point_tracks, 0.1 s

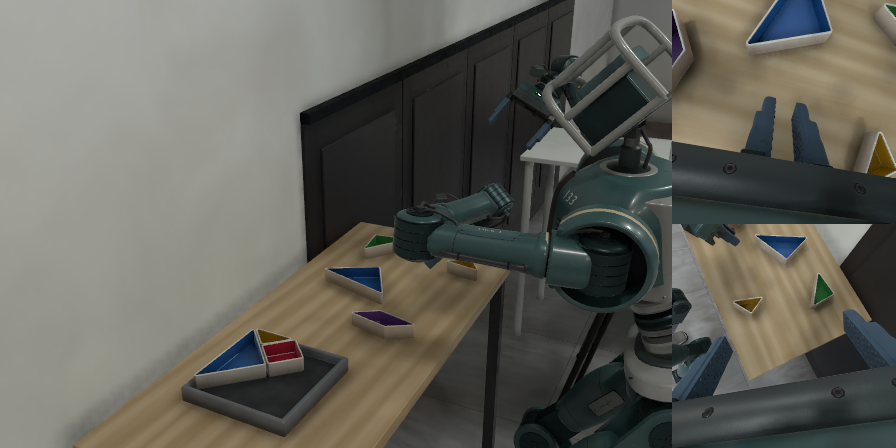R 432 -228 1846, -66 75 0, -66 -57 48, 110. L 218 81 1686, -55 62 57, 44 -36 82, 18. Base. Camera 841, -3 -92 -39
0: (542.5, 94.0, 1.846)
1: (531.2, 144.4, 1.814)
2: (490.4, 117.2, 1.877)
10: (466.5, 226.0, 1.618)
11: (434.8, 255.4, 1.702)
12: (429.3, 262.2, 1.671)
base: (0.000, 0.000, 0.000)

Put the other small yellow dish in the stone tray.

10: (480.4, 222.1, 1.650)
11: (450.6, 249.9, 1.739)
12: (444.0, 256.3, 1.709)
